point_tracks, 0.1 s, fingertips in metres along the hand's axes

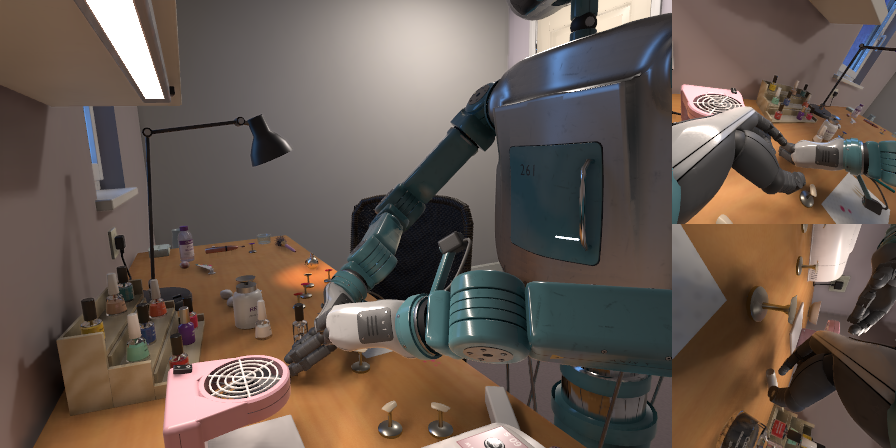R -72 218 633, -76 65 10, 1 17 -99, 10, tips 16 30 123, 16 66 124, 7 44 72. L 22 140 545, -5 32 95, 99 -7 8, 31, tips 15 -15 124, 15 -78 125, 6 -44 74. Camera 339, -5 -98 -17
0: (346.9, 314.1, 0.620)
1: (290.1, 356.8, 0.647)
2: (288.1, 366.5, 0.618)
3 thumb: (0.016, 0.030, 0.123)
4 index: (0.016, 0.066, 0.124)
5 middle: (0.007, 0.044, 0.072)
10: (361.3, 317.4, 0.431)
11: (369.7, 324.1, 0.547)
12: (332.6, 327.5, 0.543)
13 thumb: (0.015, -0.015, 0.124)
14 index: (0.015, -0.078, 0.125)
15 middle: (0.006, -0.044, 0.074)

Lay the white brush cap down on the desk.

0: (348.2, 296.9, 0.615)
1: (291.1, 339.9, 0.645)
2: (288.8, 350.5, 0.610)
3 thumb: (0.015, 0.025, 0.125)
4 index: (0.015, 0.070, 0.125)
5 middle: (0.006, 0.044, 0.074)
10: (361.6, 317.7, 0.431)
11: (369.9, 324.1, 0.547)
12: (332.5, 327.6, 0.543)
